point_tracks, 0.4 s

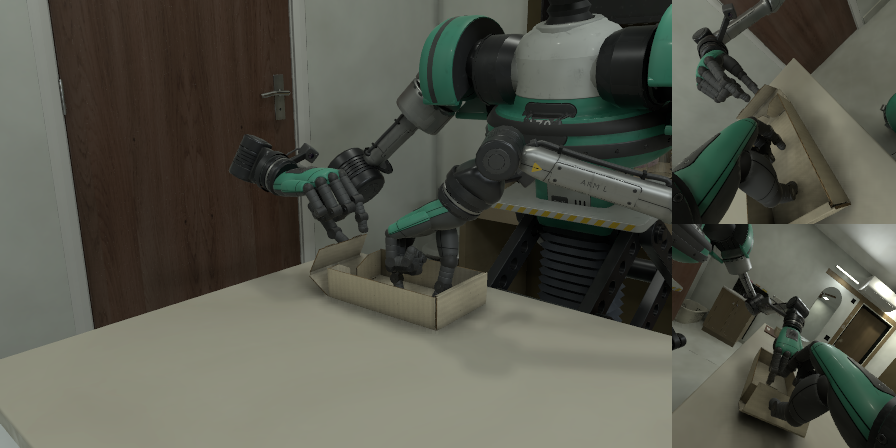R 23 11 922, 50 85 -14, 52 -43 -74, 21, tips 15 22 124, 15 71 125, 7 43 74, -10 40 66, -21 39 59. L 111 90 840, -9 98 15, 72 17 -67, 32, tips 10 -15 124, 15 -79 125, 6 -44 73, -10 -41 64, -22 -39 58. Base. Camera 319, -3 -97 -25
0: (310.6, 162.1, 0.939)
1: (343.4, 236.2, 0.936)
2: (358.3, 224.6, 0.907)
3: (0.015, 0.022, 0.124)
4: (0.015, 0.071, 0.125)
5: (0.007, 0.043, 0.074)
6: (-0.010, 0.040, 0.066)
7: (-0.021, 0.039, 0.059)
10: (427.2, 201.7, 0.822)
11: (433.2, 294.8, 0.823)
12: (402.2, 285.6, 0.858)
13: (0.010, -0.015, 0.124)
14: (0.015, -0.079, 0.125)
15: (0.006, -0.044, 0.073)
16: (-0.010, -0.041, 0.064)
17: (-0.022, -0.039, 0.058)
base: (0.000, 0.000, 0.000)

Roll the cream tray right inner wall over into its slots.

0: (299.5, 163.9, 0.951)
1: (335.6, 234.9, 0.942)
2: (347.3, 224.1, 0.917)
3: (0.015, 0.026, 0.124)
4: (0.015, 0.067, 0.125)
5: (0.006, 0.043, 0.074)
6: (-0.010, 0.040, 0.067)
7: (-0.021, 0.040, 0.059)
10: (426.8, 217.4, 0.823)
11: (437.0, 310.9, 0.822)
12: (400.7, 299.6, 0.863)
13: (0.015, -0.009, 0.124)
14: (0.015, -0.084, 0.125)
17: (-0.021, -0.039, 0.059)
